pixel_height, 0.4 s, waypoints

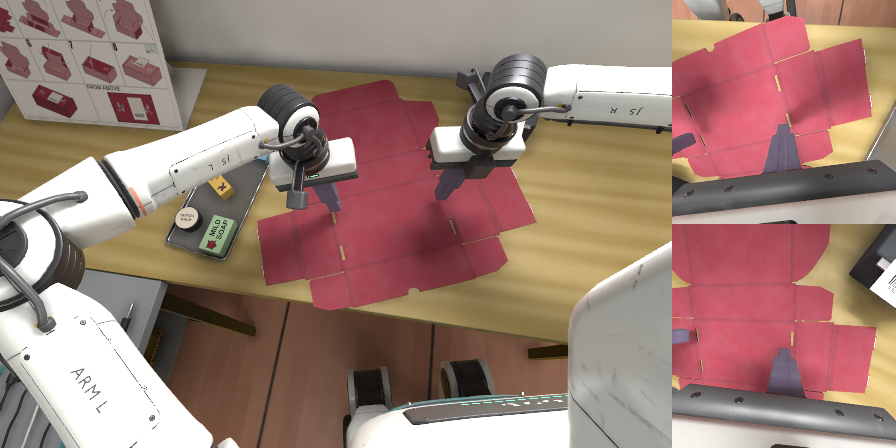R 153 598 309, -14 99 -1, 99 14 8, 0. L -50 598 293, 14 99 2, -99 14 -8, 0. Base. Camera 643, -7 92 39, 100 8 0

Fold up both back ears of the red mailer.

R438202006500503500501 L335211006500502500500 B500500500
